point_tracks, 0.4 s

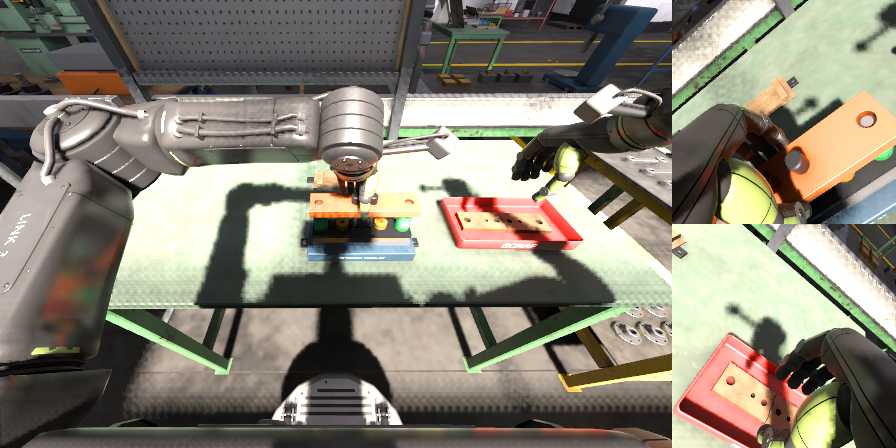R 358 -74 412, 1 67 74, 1 -74 67, 44, tips 15 17 125, 22 77 125, 4 76 125, -13 77 122, -27 79 109. L 56 -42 444, 8 67 74, -9 74 -66, 48, tips 16 -17 124, 21 -81 125, 4 -80 125, -12 -78 121, -28 -76 109. Base. Head 0 48. Camera 438, 0 -67 -74
0: (582.4, 116.3, 0.323)
1: (539.9, 194.5, 0.391)
2: (519.9, 172.7, 0.433)
3: (0.015, 0.017, 0.125)
4: (0.022, 0.077, 0.125)
5: (0.004, 0.076, 0.125)
6: (-0.013, 0.077, 0.122)
7: (-0.027, 0.079, 0.109)
10: (363.9, 145.7, 0.356)
11: (363.0, 213.8, 0.422)
12: (363.1, 190.6, 0.467)
13: (0.016, -0.017, 0.124)
14: (0.021, -0.081, 0.125)
15: (0.004, -0.080, 0.125)
16: (-0.012, -0.078, 0.121)
17: (-0.028, -0.076, 0.109)
base: (0.000, 0.000, 0.000)
head: (0.002, 0.836)

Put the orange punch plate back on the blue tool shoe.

0: (582.6, 116.2, 0.322)
1: (540.1, 194.5, 0.390)
2: (520.0, 172.6, 0.433)
4: (0.021, 0.077, 0.125)
10: (363.3, 146.7, 0.356)
11: (362.6, 211.9, 0.427)
12: (362.7, 193.6, 0.462)
13: (0.019, -0.058, 0.110)
14: (0.021, -0.057, 0.121)
15: (0.005, -0.066, 0.122)
16: (-0.012, -0.073, 0.120)
head: (0.001, 0.834)
